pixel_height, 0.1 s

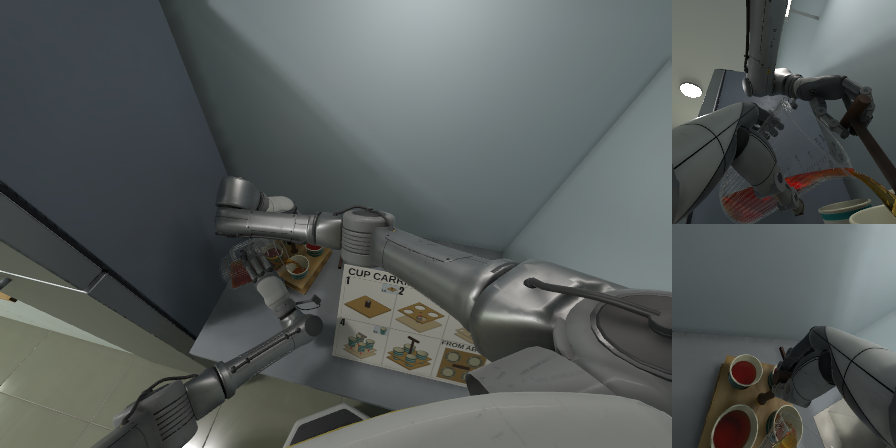R -165 628 541, 1 100 0, 80 0 60, 6, tips 16 37 134, 24 54 134, 7 64 137, -12 71 131. L -222 655 427, -52 15 84, 27 96 -1, 104, tips 9 10 133, 25 -113 133, 6 -111 136, -11 -112 131. Base. Head -17 49. Camera 825, 0 75 66, 100 0 0

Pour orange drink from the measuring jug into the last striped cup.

R283224199500501500494t501510497i499498499m499493497r500498499 L261258171500500500487t502450502i499523504m500516501r500505501 B500500500
